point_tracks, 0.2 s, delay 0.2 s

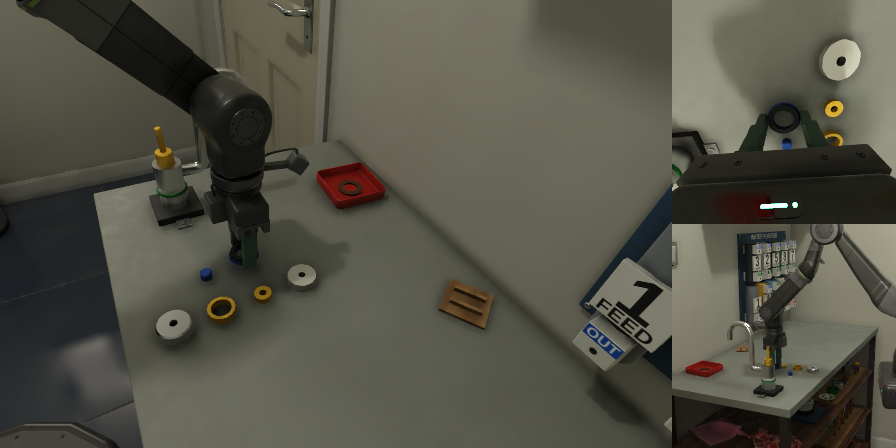R -145 40 617, -9 76 64, 50 59 -63, 45. Base. Camera 481, 7 -75 -66
0: (237.5, 185.3, 0.540)
1: (235.6, 235.6, 0.638)
2: (250.0, 261.7, 0.597)
base: (0.000, 0.000, 0.000)

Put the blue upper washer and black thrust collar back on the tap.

0: (233.5, 134.0, 0.493)
1: (230.1, 198.8, 0.587)
2: (244.5, 222.5, 0.548)
